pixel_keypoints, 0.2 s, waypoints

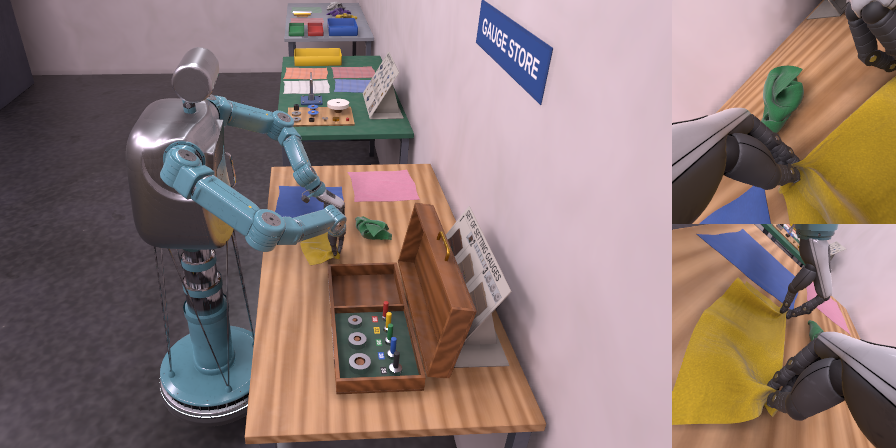R 0 91 1940, -1 84 54, 26 -52 81, 0, tips 15 36 124, 24 49 125, 5 50 125. L -8 -5 2091, -1 84 54, -100 2 -5, 0, tips 14 -38 126, 23 -50 126, 8 -50 126. Base. Camera 1143, 0 -84 -53

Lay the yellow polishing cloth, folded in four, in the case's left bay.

R503497502502542502504537502t501520492i497491496m500491495 L501457502498499502504499502t503474489i497512495m497512494 B500500500
